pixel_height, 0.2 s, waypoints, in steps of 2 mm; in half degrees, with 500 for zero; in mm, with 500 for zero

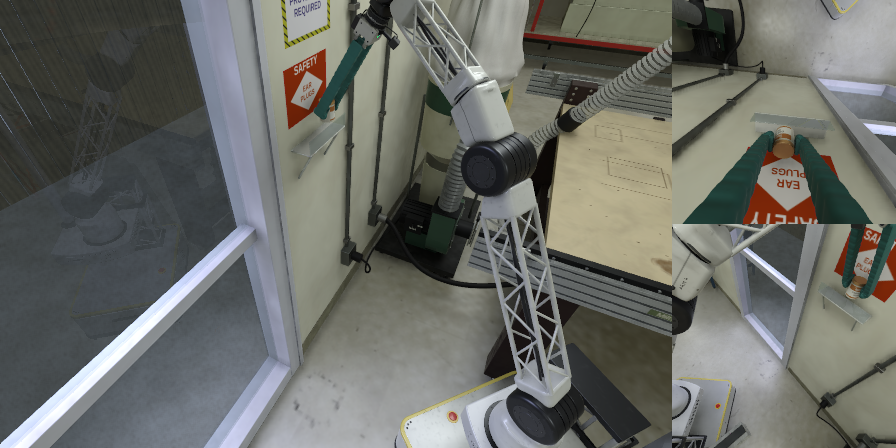R -28 500 1153, -43 87 24, -48 0 -88, 53. Camera 1868, 0 67 75, 100 0 0

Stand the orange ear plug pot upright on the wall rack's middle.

R326105685500499501490
